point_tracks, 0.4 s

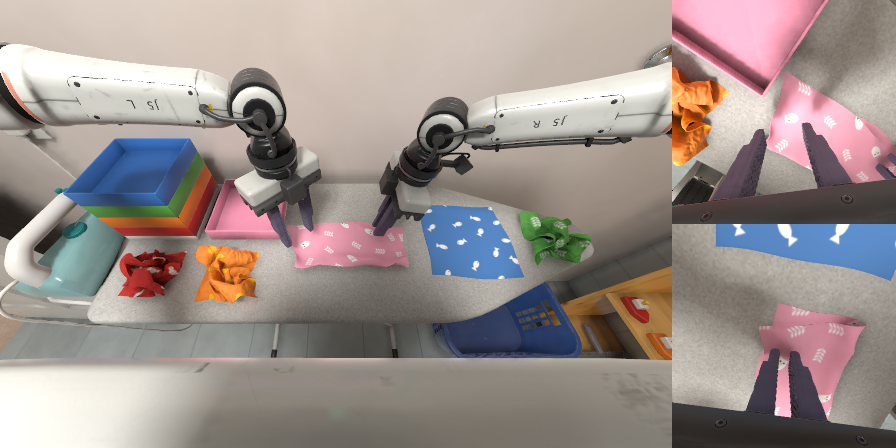R 101 7 525, -20 57 80, 1 82 -58, 13. L -82 17 471, 5 63 77, 73 -55 41, 48. Base. Head 0 55. Camera 1344, 0 -57 -82
0: (400.2, 191.4, 0.429)
1: (377.4, 220.4, 0.534)
2: (379.1, 232.2, 0.515)
10: (283.2, 188.3, 0.378)
11: (308.7, 222.3, 0.485)
12: (283.0, 240.6, 0.457)
base: (0.000, 0.000, 0.000)
head: (0.001, 0.959)

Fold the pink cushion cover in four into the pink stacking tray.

0: (399.9, 192.5, 0.431)
1: (377.2, 221.1, 0.536)
2: (378.8, 232.9, 0.517)
10: (282.0, 185.0, 0.374)
11: (310.6, 221.6, 0.478)
12: (278.3, 234.7, 0.460)
head: (-0.001, 0.958)
